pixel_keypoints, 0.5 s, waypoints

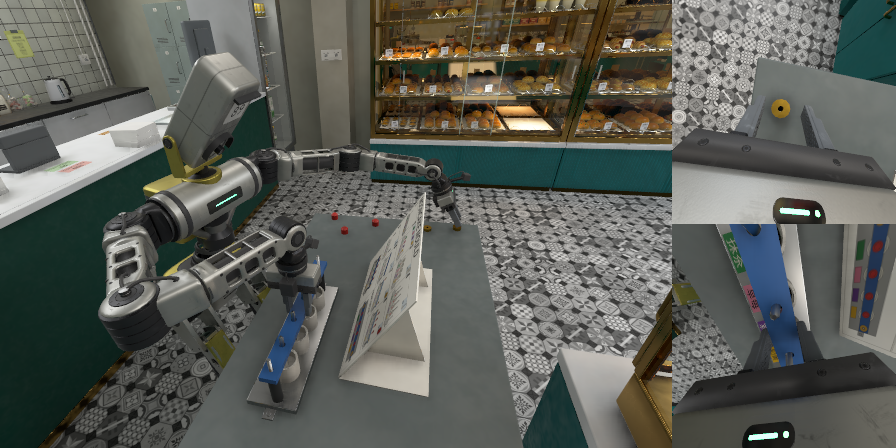R -87 197 788, 6 85 52, 97 8 -24, 35. L 432 -17 1195, 51 79 33, -28 51 -81, 51. Base. Camera 1529, -6 -85 -52

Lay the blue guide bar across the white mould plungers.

R456563502454621500470624504 L606450500620499500620484500 B500500500
